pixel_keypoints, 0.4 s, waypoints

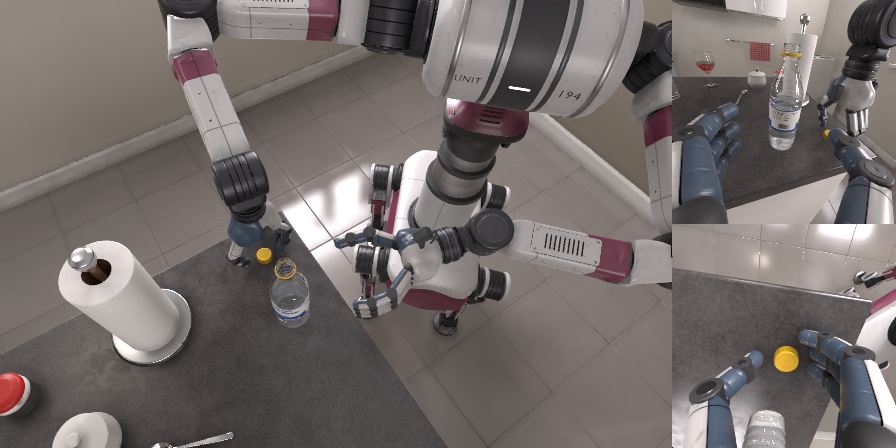R -152 52 863, -3 52 86, 69 -61 39, 55, tips 0 -34 145, 23 25 145, 0 38 147, -23 35 147. L 29 84 724, -95 30 -1, -26 -84 48, 104, tips 0 62 145, 23 -59 147, 0 -60 146, -23 -60 147. Camera 790, 2 -52 -86

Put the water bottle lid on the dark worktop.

R421427444403513423438480448t500491500i500514501m500503500r500506500 L585541500506524501528627498t500501500i500500500m500500500r500500500
